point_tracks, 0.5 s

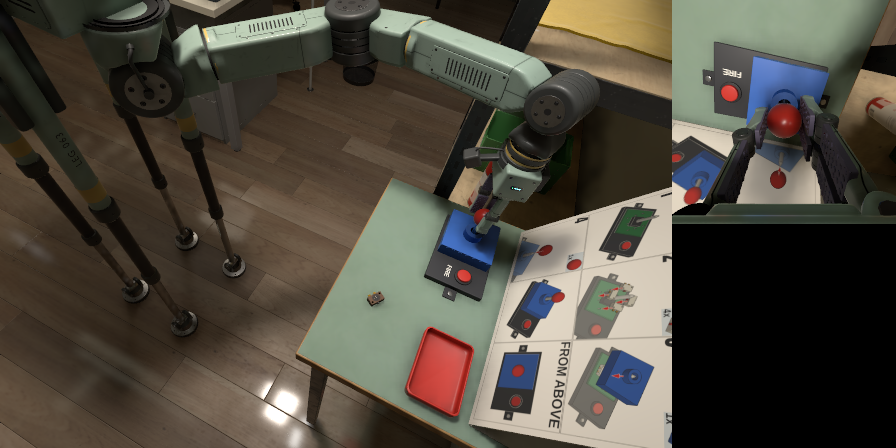R 276 -15 675, -8 59 80, 24 -77 59, 33. Base. Camera 617, 8 -59 -80
0: (514.3, 169.1, 0.579)
1: (483.5, 226.1, 0.659)
2: (483.5, 204.4, 0.691)
base: (0.000, 0.000, 0.000)

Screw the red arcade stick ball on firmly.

0: (514.5, 169.2, 0.577)
1: (482.3, 219.2, 0.667)
2: (484.8, 211.0, 0.680)
